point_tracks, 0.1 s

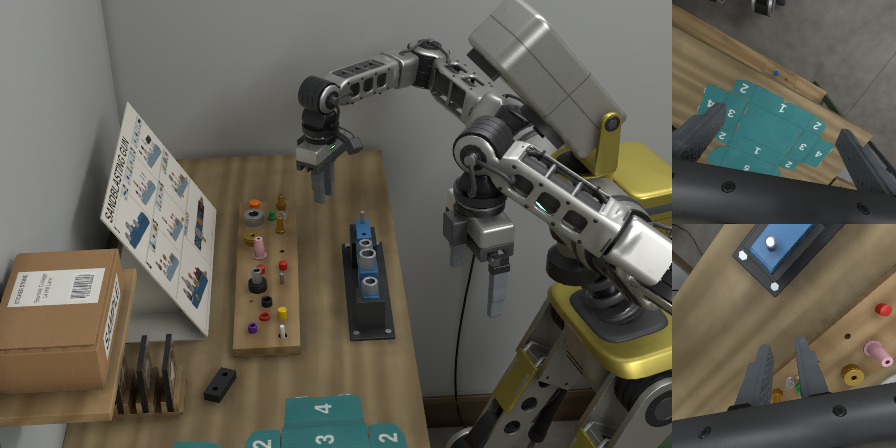R -24 -60 2159, 3 84 54, -50 48 -72, 22. L 188 78 1500, 3 84 55, 32 51 -80, 110. Camera 1244, -3 -84 -55
0: (320.1, 136.8, 2.094)
1: (328.2, 186.7, 2.174)
2: (317.1, 196.9, 2.143)
10: (479.0, 205.2, 1.434)
11: (496.3, 308.7, 1.448)
12: (455.6, 255.1, 1.552)

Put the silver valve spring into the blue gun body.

0: (298.7, 143.4, 2.138)
1: (306.3, 191.7, 2.219)
2: (296.5, 202.1, 2.187)
10: (478.8, 205.3, 1.434)
11: (496.2, 308.8, 1.448)
12: (455.5, 255.2, 1.552)
